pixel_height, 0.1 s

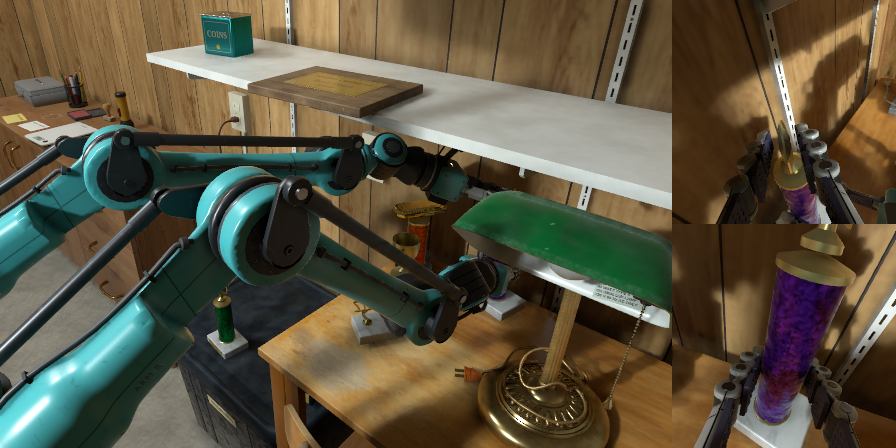R 328 564 835, 51 37 77, 83 0 -55, 42. L 323 419 837, 93 36 4, 4 0 -100, 26. Camera 658, 0 49 87, 100 0 0

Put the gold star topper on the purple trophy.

R500265094499500500486 L509200239500500500528
